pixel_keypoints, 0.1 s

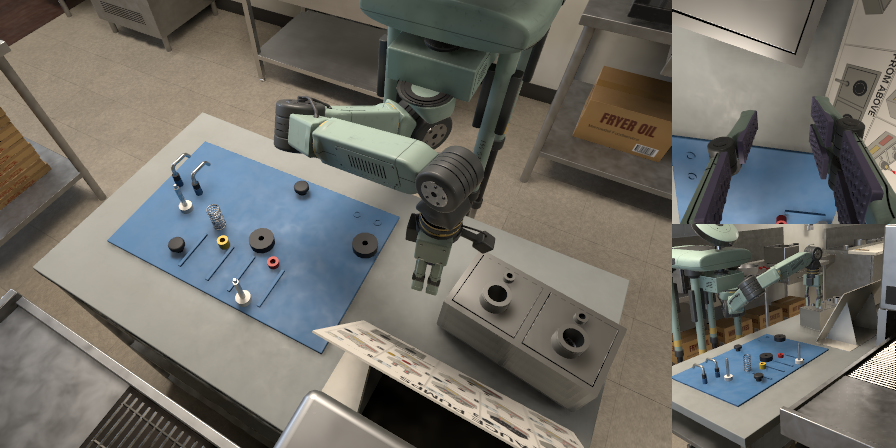R 166 85 798, 6 59 81, -35 77 -54, 46. Base. Camera 1774, -5 -59 -81

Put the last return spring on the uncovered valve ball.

R568498527567533524558576525 B500500500
